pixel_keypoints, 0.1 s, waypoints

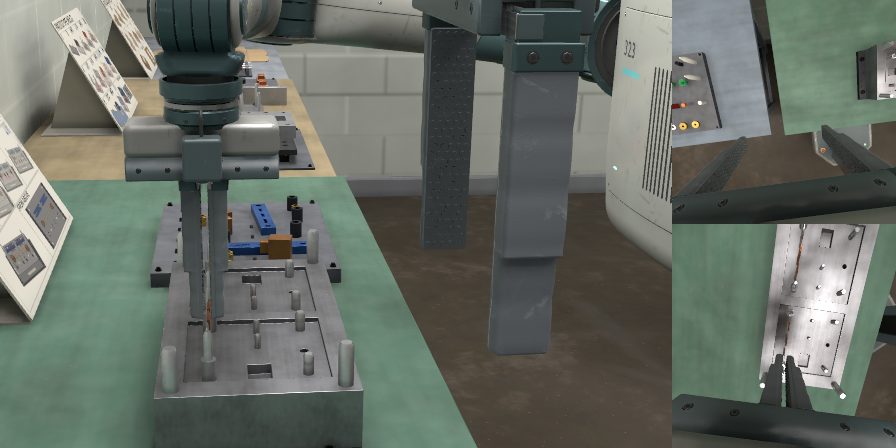R -116 70 877, -1 96 29, 99 -2 11, 6. L 68 21 471, -1 96 29, -12 -29 95, 128. Base. Camera 435, 1 -96 -29

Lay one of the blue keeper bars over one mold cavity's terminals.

R384361619372535614402534615 L651188501603497501683653501 B500500500
